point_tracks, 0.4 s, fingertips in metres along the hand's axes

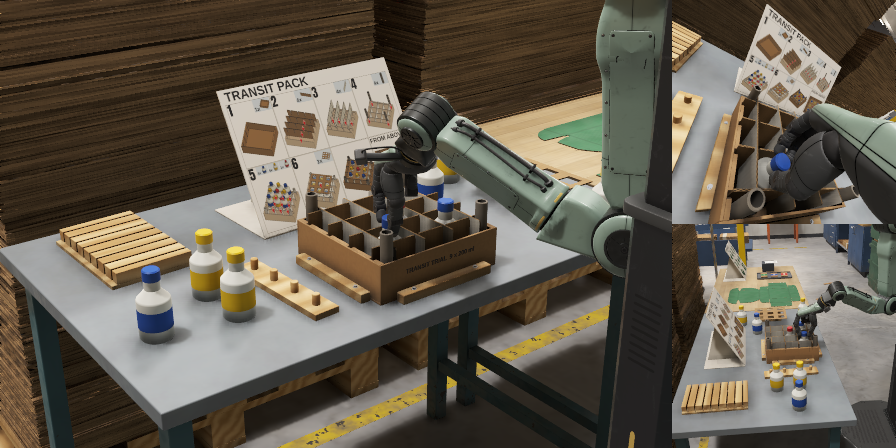R 94 -10 1691, -1 88 48, -16 -48 86, 24, tips 20 32 149, 32 76 150, 8 75 150, -13 51 67. Base. Camera 780, -2 -92 -39
0: (392.7, 153.6, 1.633)
1: (392.6, 223.5, 1.672)
2: (387.3, 211.3, 1.711)
3 thumb: (0.020, 0.032, 0.149)
4 index: (0.032, 0.076, 0.150)
5 middle: (0.008, 0.075, 0.150)
6 ring: (-0.013, 0.051, 0.067)
base: (0.000, 0.000, 0.000)

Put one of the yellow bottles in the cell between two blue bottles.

0: (392.8, 147.1, 1.629)
1: (393.9, 220.1, 1.659)
2: (386.2, 202.6, 1.715)
3 thumb: (0.020, 0.025, 0.149)
4 index: (0.031, 0.087, 0.150)
5 middle: (0.008, 0.087, 0.150)
6 ring: (-0.013, 0.049, 0.077)
